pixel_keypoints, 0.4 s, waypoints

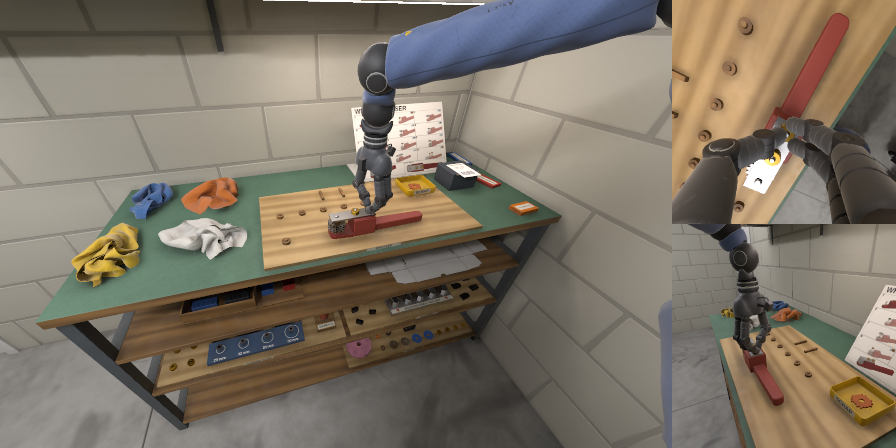R 99 -62 759, 0 78 62, 63 48 -61, 0, tips 0 -8 173, 15 12 177, -15 16 177. Camera 512, 0 -80 -60

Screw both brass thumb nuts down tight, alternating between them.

R536414505531465510533474496t500521488i500480490m500478490
